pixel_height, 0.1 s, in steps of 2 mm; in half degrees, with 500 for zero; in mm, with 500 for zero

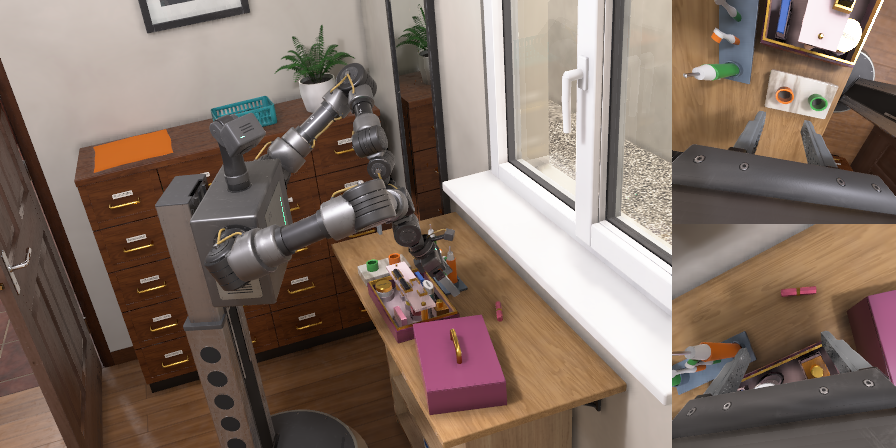R 157 1086 1636, 50 86 3, 4 1 -100, 99. L 10 1036 1888, 0 100 0, -96 0 -27, 50. Camera 2047, -7 47 88, 99 15 0

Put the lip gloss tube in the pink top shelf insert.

R470291465508519501500 L388227505500500500500
